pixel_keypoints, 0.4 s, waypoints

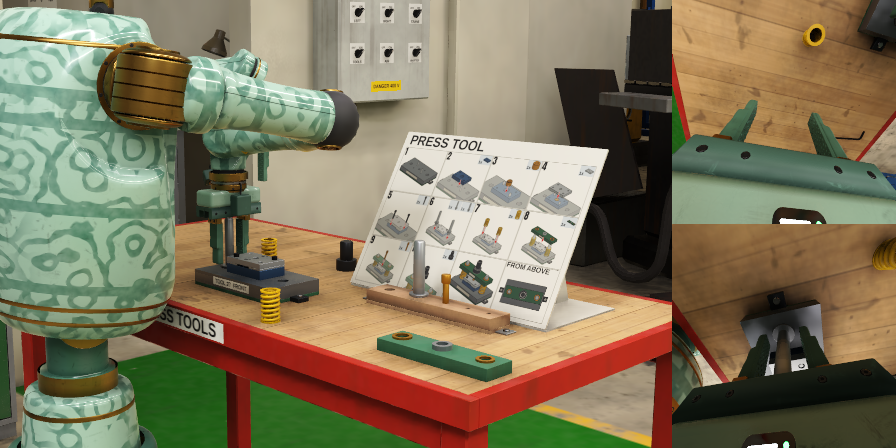R -191 56 1878, 0 99 17, 73 -11 68, 43. L -180 -95 2099, -1 98 18, -73 12 -68, 72. Base. Camera 439, 0 -98 -18

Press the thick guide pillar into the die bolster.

R396367489383470489410465489 L410340500 B500500500
